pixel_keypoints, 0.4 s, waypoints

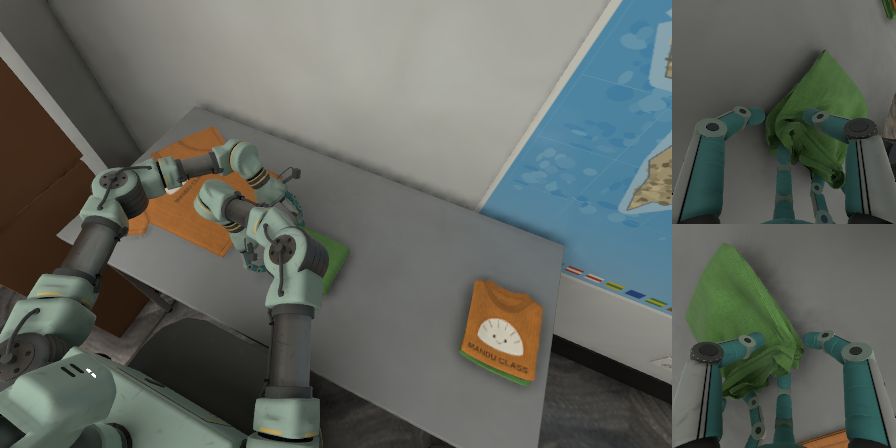R -174 90 933, 39 60 69, -91 12 41, 51, tips 0 -33 146, 29 17 146, -29 17 147. L -119 -8 998, 53 69 49, 59 12 -80, 51, tips 0 33 147, 29 -17 147, -29 -17 147. Base. Camera 888, 3 -53 -85

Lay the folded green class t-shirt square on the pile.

R407499433432537471409533450t500500500i500500500m501500500 L437424438456477488441464462t500500500i500500500m500500500 B500500500
